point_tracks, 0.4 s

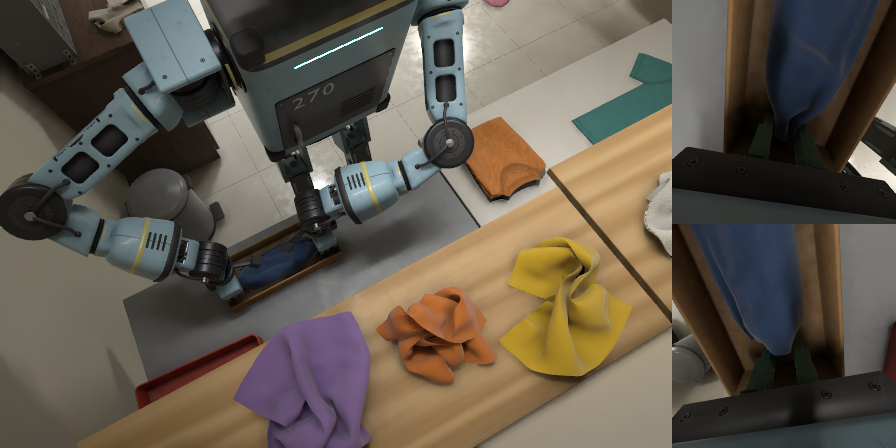R -254 156 1055, 6 38 92, 46 81 -36, 24. L -38 47 1087, 6 37 93, -47 -81 36, 26. Base. Camera 1045, -6 -37 -93
0: (220.4, 271.5, 0.944)
1: (232.0, 276.8, 1.062)
2: (238.5, 291.6, 1.047)
10: (315.8, 223.8, 0.976)
11: (316.7, 233.6, 1.095)
12: (324.6, 248.0, 1.079)
base: (0.000, 0.000, 0.000)

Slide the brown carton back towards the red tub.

0: (214.0, 269.5, 0.918)
1: (226.5, 275.1, 1.037)
2: (233.1, 290.2, 1.021)
10: (316.8, 218.6, 0.952)
11: (317.7, 229.2, 1.071)
12: (325.8, 243.8, 1.055)
